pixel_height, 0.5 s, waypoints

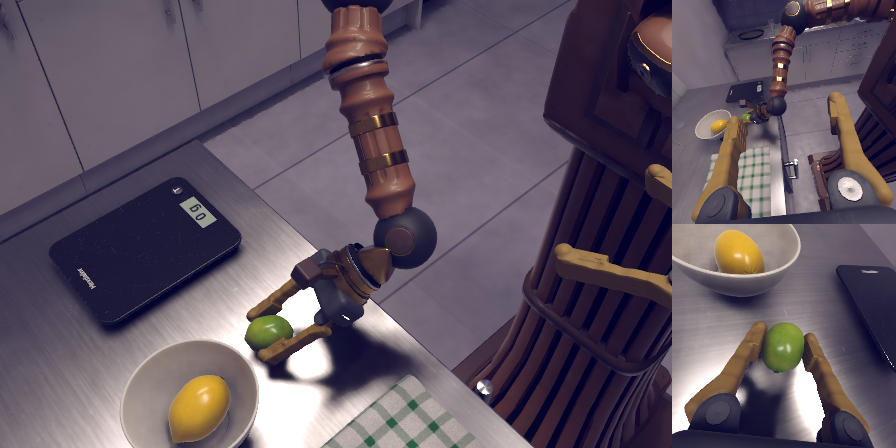R -90 739 459, -78 57 -25, -31 0 95, 42. L 225 436 375, -57 32 76, 77 -13 63, 100. Camera 764, -1 76 65, 100 1 0

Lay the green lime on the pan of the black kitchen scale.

R233288083500500501499 L615221328500500500500
